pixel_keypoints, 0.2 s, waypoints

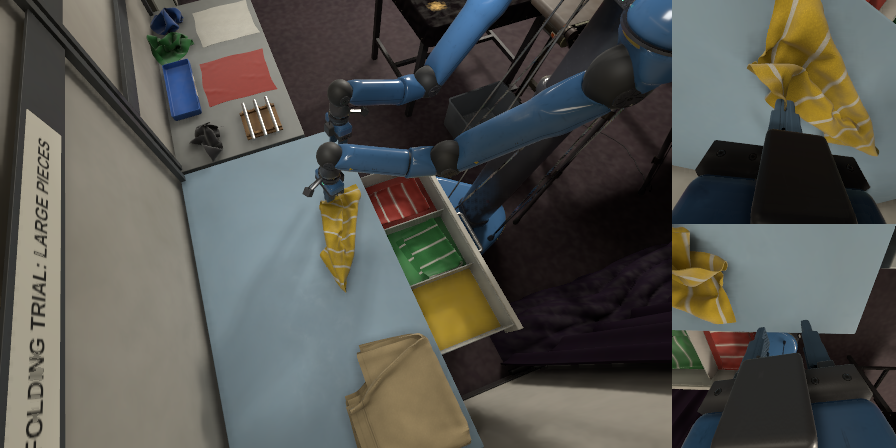R 6 -281 1129, -3 46 89, -51 -77 38, 48. L -22 -91 1073, -2 43 90, 56 75 -34, 2. Base. Camera 1826, -4 -41 -91

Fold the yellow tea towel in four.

R506356497507403497502382500 L491439484494472485488462487 B500501500
